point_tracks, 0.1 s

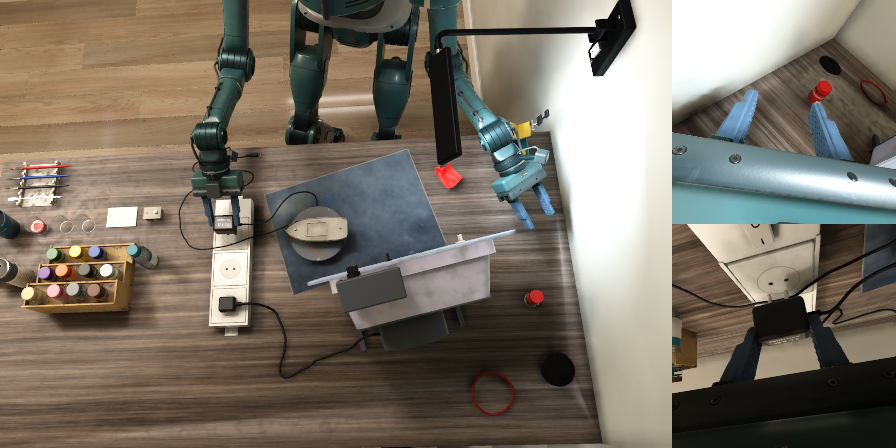R -268 -9 1279, 5 89 45, 100 -3 -6, 51. L 460 -16 1214, 50 86 12, -81 51 -29, 56. Base. Camera 2039, -7 -32 -94
0: (215.3, 172.5, 1.225)
1: (208.6, 219.6, 1.282)
2: (237.7, 218.7, 1.277)
10: (513.1, 170.1, 1.200)
11: (525.7, 224.5, 1.203)
12: (549.0, 207.5, 1.225)
base: (0.000, 0.000, 0.000)

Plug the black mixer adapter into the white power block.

0: (215.4, 172.1, 1.225)
1: (210.6, 219.2, 1.281)
2: (235.7, 218.5, 1.277)
10: (529.8, 186.3, 1.163)
11: (537.7, 241.1, 1.189)
12: (561.0, 222.4, 1.208)
